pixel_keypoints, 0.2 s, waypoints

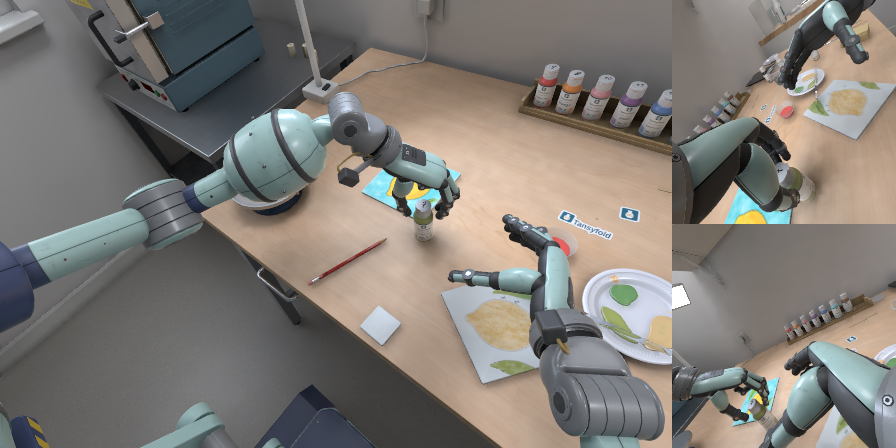R 205 35 502, -51 -26 82, 75 -60 28, 96, tips 15 -12 123, 21 106 124, 4 106 125, -13 107 122. L 152 -25 639, 18 59 78, -98 3 21, 40, tips 15 -20 124, 23 -74 126, 7 -74 125, -11 -41 66. Camera 1354, -18 -60 -78

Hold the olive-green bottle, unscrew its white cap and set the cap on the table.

R739587500 L586403500570479499601477501t500499500i500501500m500500500r501500500
